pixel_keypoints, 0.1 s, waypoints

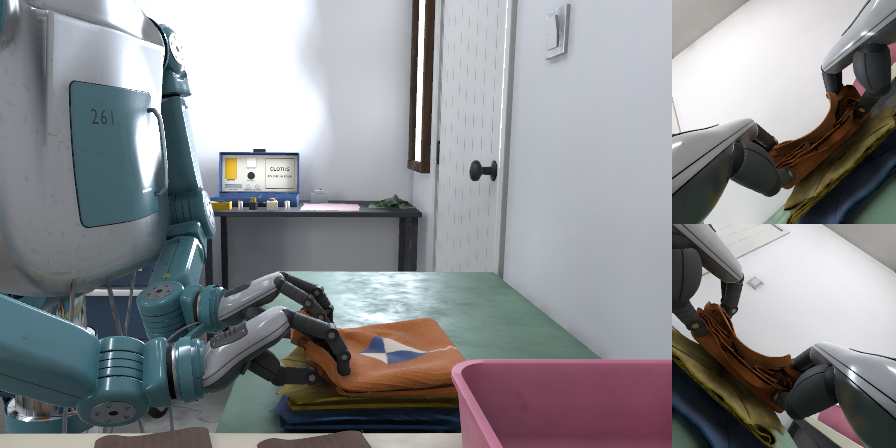R -6 163 624, 83 50 25, 52 -85 -2, 2, tips 18 43 122, 23 60 126, 4 59 125. L -24 142 759, 85 53 -3, -52 83 19, 3, tips 15 -42 122, 19 -59 125, 4 -60 125. Base. Camera 1097, 1 -99 -15

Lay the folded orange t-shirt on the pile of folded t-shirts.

R399646501489731501498711501t502528485i496474488m501488494 L407586500478667500485651501t505470484i500524489m501512494 B500500500
